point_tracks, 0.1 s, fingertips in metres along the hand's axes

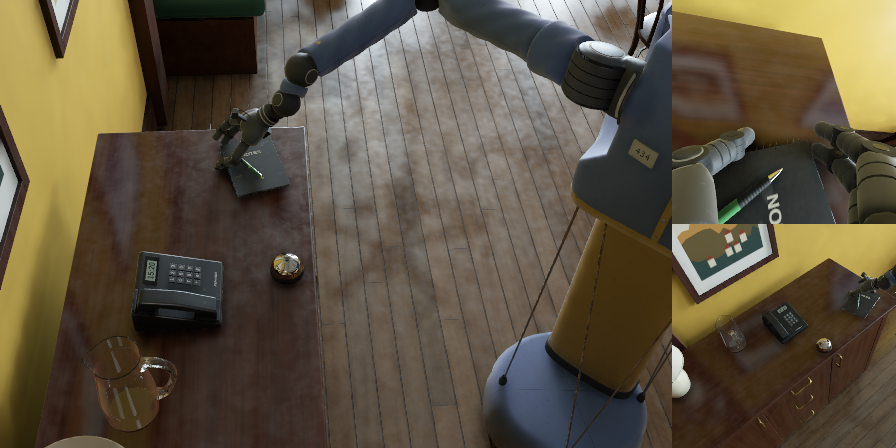R -323 -209 2186, -73 43 53, -5 -81 59, 76, tips 0 -50 177, 15 49 178, -15 48 177. Camera 1515, 2 -67 -74
0: (249.2, 128.3, 2.122)
1: (220.3, 162.3, 2.157)
2: (221.5, 136.9, 2.214)
3 thumb: (0.000, -0.050, 0.177)
4 index: (0.015, 0.049, 0.178)
5 middle: (-0.015, 0.048, 0.177)

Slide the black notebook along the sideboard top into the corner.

0: (248.7, 127.3, 2.119)
1: (219.8, 161.6, 2.155)
2: (221.0, 135.8, 2.212)
3 thumb: (0.000, -0.052, 0.177)
4 index: (0.015, 0.051, 0.178)
5 middle: (-0.015, 0.050, 0.178)
